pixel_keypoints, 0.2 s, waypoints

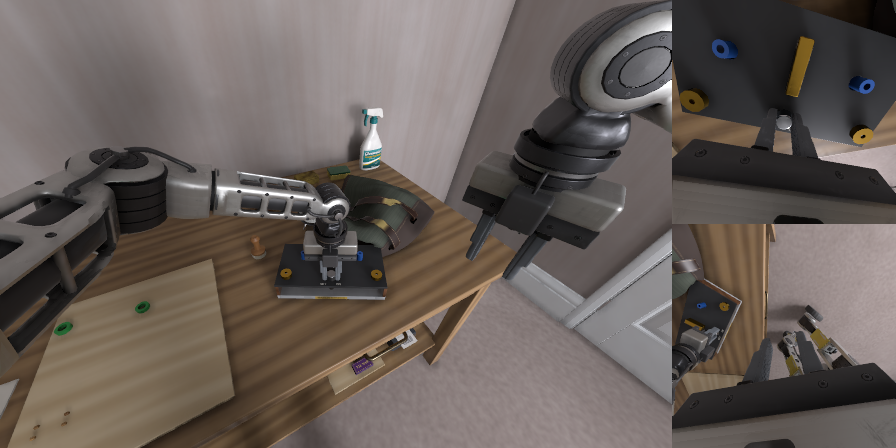R 199 44 303, 0 76 64, 71 45 -54, 34. L -12 121 577, 0 77 64, 100 1 -1, 20. Base. Head 6 40. Camera 1314, 0 -77 -64

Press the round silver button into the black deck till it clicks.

R708424499 L494518497499572498490572498 B500500500
